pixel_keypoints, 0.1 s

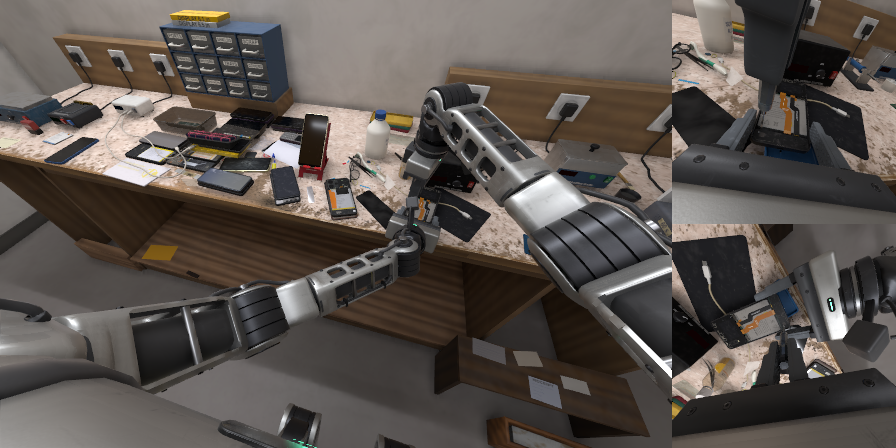R 185 -75 588, 0 59 81, -58 66 -48, 12. L 215 -21 660, 41 -41 82, 90 32 -28, 74. Camera 508, 0 -66 -75

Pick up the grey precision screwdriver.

R593388500580448495576455505 L573518501597494503564480499
